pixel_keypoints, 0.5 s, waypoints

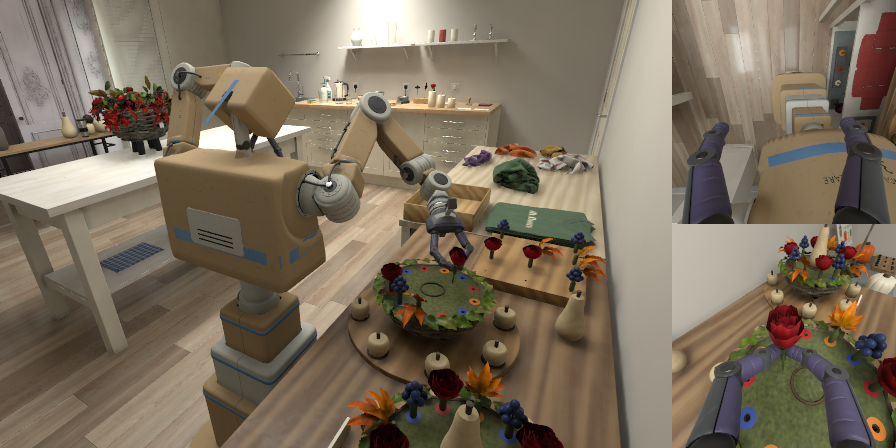R 276 96 880, 4 83 -56, -100 4 -1, 3, tips 0 -10 145, 0 9 145. L -239 -209 1280, 4 91 41, 86 18 -48, 126, tips 0 75 146, 0 -74 147. Base. Camera 648, -4 -91 -42

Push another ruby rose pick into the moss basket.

R611532436611597417604595423t500507497i500491497 L425353500 B499500500
